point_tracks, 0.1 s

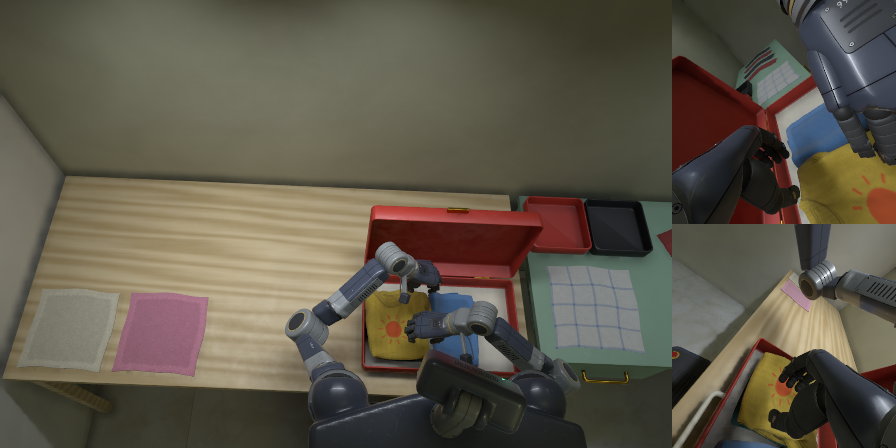R 249 331 1546, -3 46 89, -99 -14 4, 39, tips 15 20 124, 21 74 125, 4 74 125, -13 75 122, -27 77 109. L 254 195 1617, -3 47 88, -100 4 -6, 40, tips 15 -19 125, 21 -74 125, 4 -75 126, -13 -75 121, -27 -77 110. Base. Camera 2450, 3 -46 -89
0: (429.8, 326.5, 1.440)
1: (432.6, 340.4, 1.545)
2: (411.8, 337.3, 1.548)
3: (0.015, 0.020, 0.124)
4: (0.021, 0.074, 0.125)
5: (0.004, 0.074, 0.125)
6: (-0.013, 0.075, 0.122)
7: (-0.027, 0.077, 0.109)
10: (427.6, 272.8, 1.511)
11: (410.2, 288.8, 1.615)
12: (430.0, 287.7, 1.619)
13: (0.015, -0.019, 0.125)
14: (0.021, -0.074, 0.125)
15: (0.004, -0.075, 0.126)
16: (-0.013, -0.075, 0.121)
17: (-0.027, -0.077, 0.110)
base: (0.000, 0.000, 0.000)

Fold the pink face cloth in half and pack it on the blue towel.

0: (429.7, 326.4, 1.440)
1: (432.5, 340.3, 1.545)
2: (411.8, 337.2, 1.548)
3: (0.015, 0.019, 0.124)
4: (0.021, 0.075, 0.125)
10: (427.5, 272.7, 1.512)
11: (410.2, 288.6, 1.616)
12: (429.9, 287.6, 1.620)
base: (-0.001, 0.041, -0.001)
